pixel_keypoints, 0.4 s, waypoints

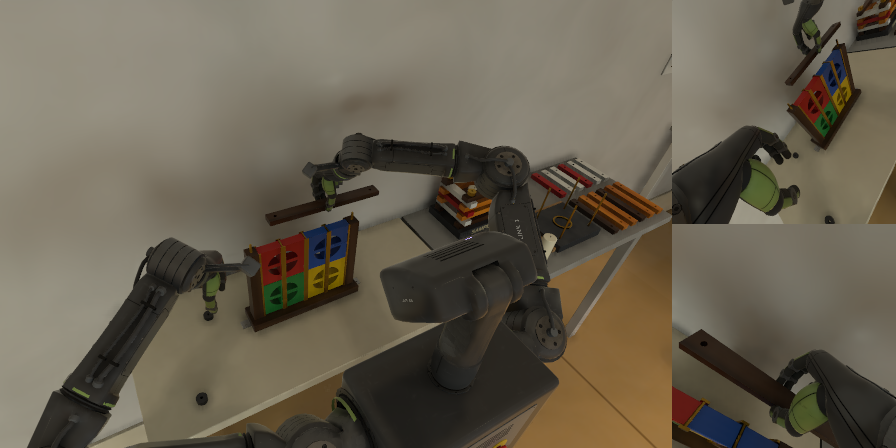R -28 -56 1121, -5 76 65, -47 -59 66, 26, tips 15 26 124, 23 67 125, 7 67 126, -10 43 56, -22 42 51. L -230 136 852, -4 75 66, 8 66 -75, 37, tips 15 -20 124, 24 -73 125, 6 -73 126, -10 -40 66, -21 -39 60. Base. Camera 1736, 5 -75 -66

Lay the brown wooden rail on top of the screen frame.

R470417410472487422466476414t502528491i498486496m499486495r500500500l501499501 L369545505377629505381593505t500500500m500500500r500500500l500499500 B500500500
